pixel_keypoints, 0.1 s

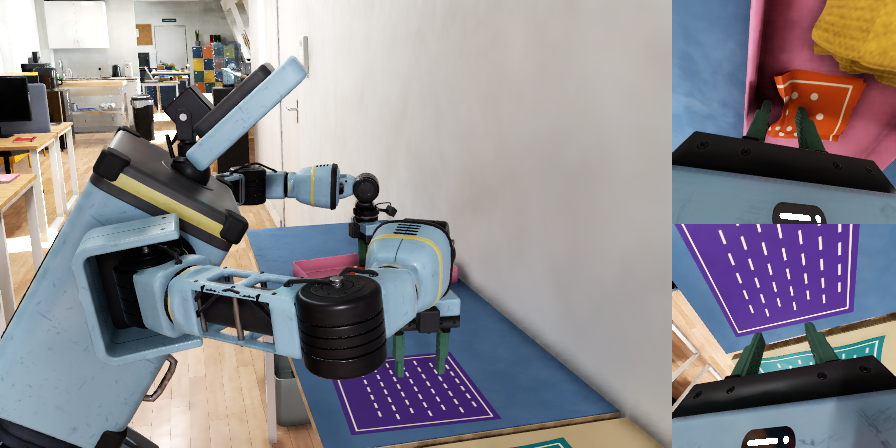R 134 229 1055, 0 97 25, 99 -4 15, 57. L 82 105 1779, 1 97 26, 35 24 -91, 34. Base. Camera 589, -1 -97 -26

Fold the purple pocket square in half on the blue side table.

R583616502554723501608717503 L528484501
